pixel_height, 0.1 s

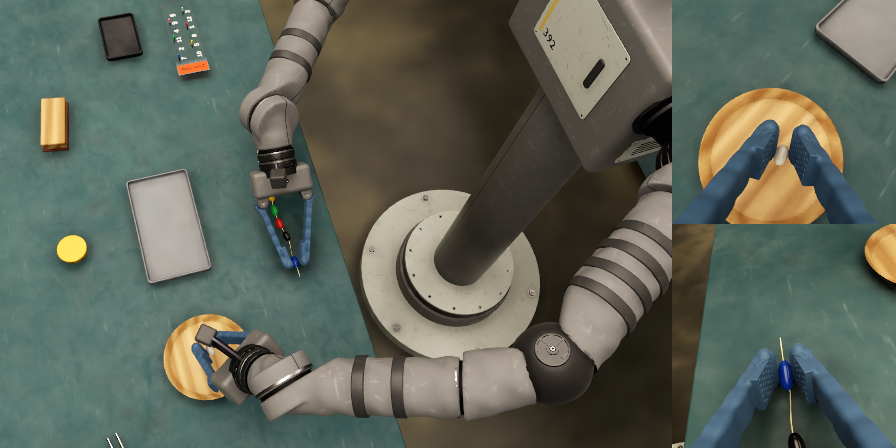R 50 1179 433, 22 55 -81, -96 0 -26, 11. L -87 1143 267, -48 79 38, 63 0 78, 10. Camera 1203, 9 92 39, 99 -10 0

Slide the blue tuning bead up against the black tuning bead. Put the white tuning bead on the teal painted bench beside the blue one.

R294258024500500500496 L243323071504515503499
